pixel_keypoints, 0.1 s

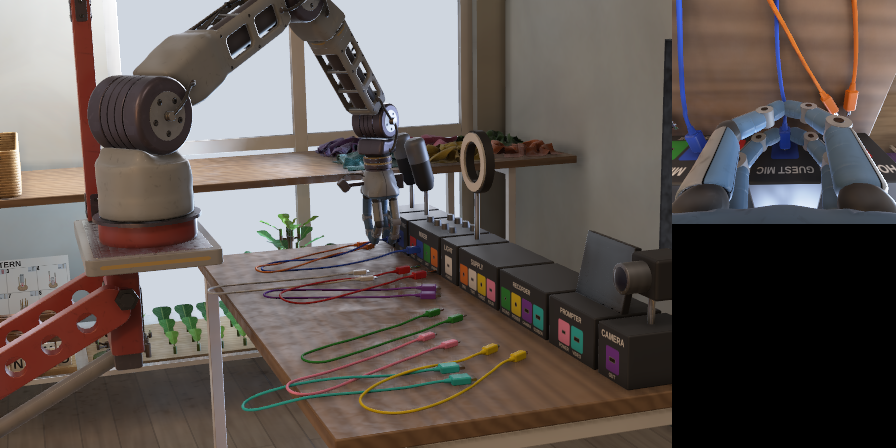R 99 29 2302, 7 98 21, -29 -18 94, 0, tips 19 -4 143, 18 6 143, -18 12 145, -18 -11 145. Base. Camera 527, -3 -98 -20

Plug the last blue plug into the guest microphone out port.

R546437501550519501547517501t500528479i500459465m500452460r500547461 B500500500
